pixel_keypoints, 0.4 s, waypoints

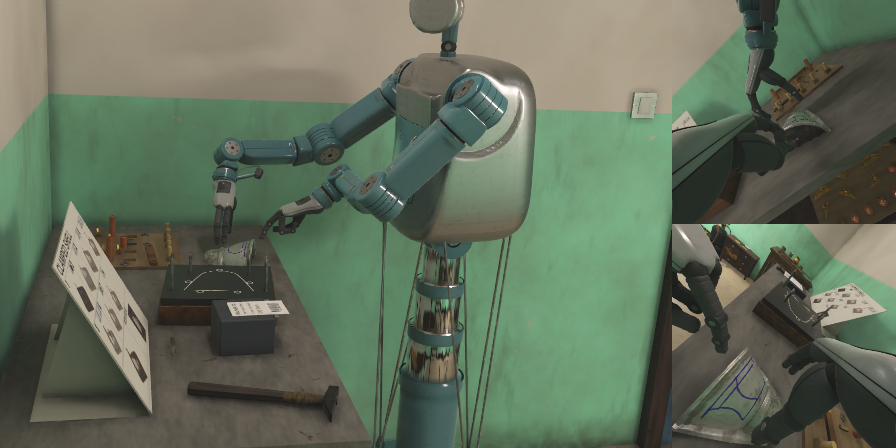R -289 25 2240, -6 97 26, -5 25 -97, 87, tips 15 -4 125, 21 98 125, 4 98 126. L -131 46 2252, -26 93 25, 93 17 33, 0, tips 33 -78 95, 29 -110 121, 5 -40 64. Base. Camera 1535, 6 -96 -26

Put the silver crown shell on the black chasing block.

R390463503393521502385537505t500501500i500500500m500500500 L459479503451543503444541503t500500500i500500500m500500500
